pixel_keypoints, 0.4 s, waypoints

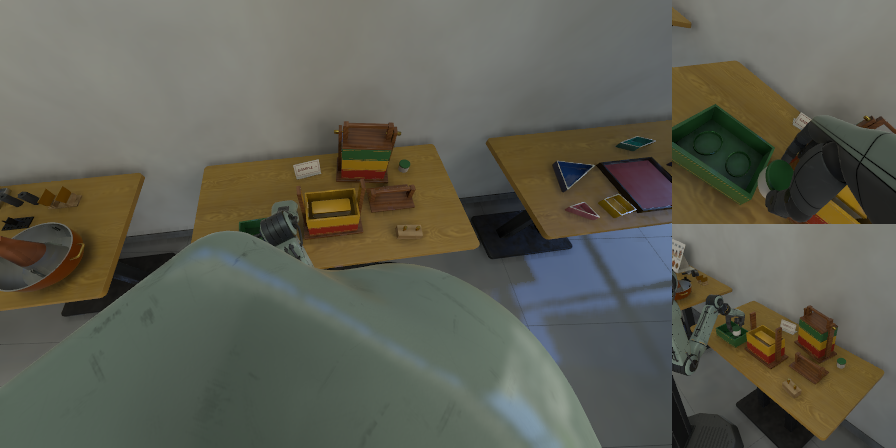R -174 12 797, 1 46 89, -16 -88 45, 29, tips 20 23 149, 20 88 150, 8 54 76, -14 52 67. Head 43 63. Camera 1619, 0 -46 -89

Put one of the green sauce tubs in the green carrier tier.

R426473564436504561435492551t501516497i502485497m500500500r500500500
